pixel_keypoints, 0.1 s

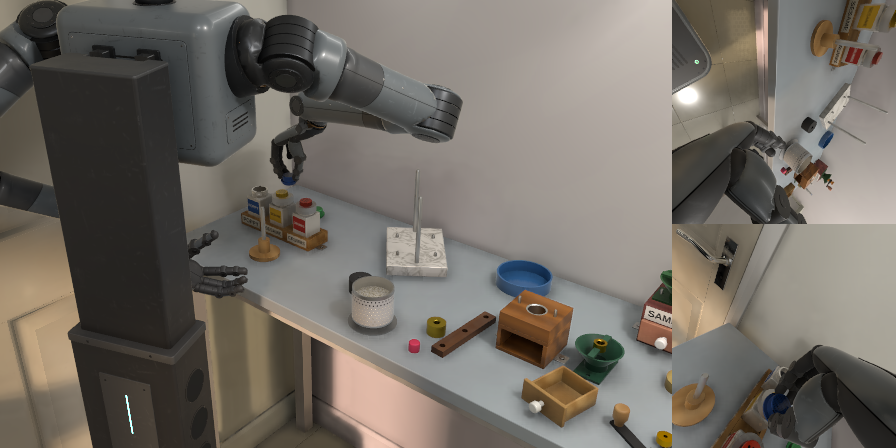R -113 -121 1687, 0 90 44, -80 -26 53, 21, tips 17 26 123, 25 64 125, 6 63 124, -13 41 57. L -213 64 1385, 93 -26 -27, -37 -70 -61, 96, tips 17 13 122, 29 -106 123, 6 -107 125, -18 -107 121. Base. Camera 818, 0 -90 -45

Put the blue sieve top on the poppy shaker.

R435345523441418525433414520t502516496i499492498m500494498r500500500 L338570500
